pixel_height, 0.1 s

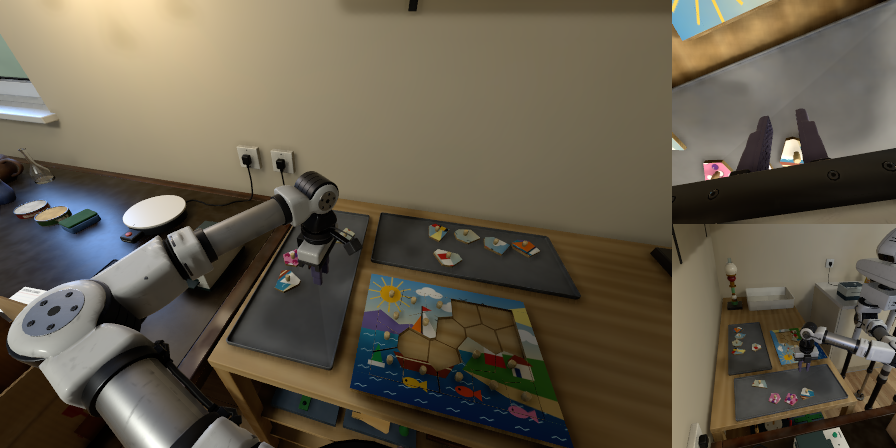R -35 484 420, 1 100 0, -36 0 -93, 27. Base. Camera 560, 0 62 78, 100 0 0

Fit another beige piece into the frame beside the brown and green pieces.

R297267070500501501500 B500500500
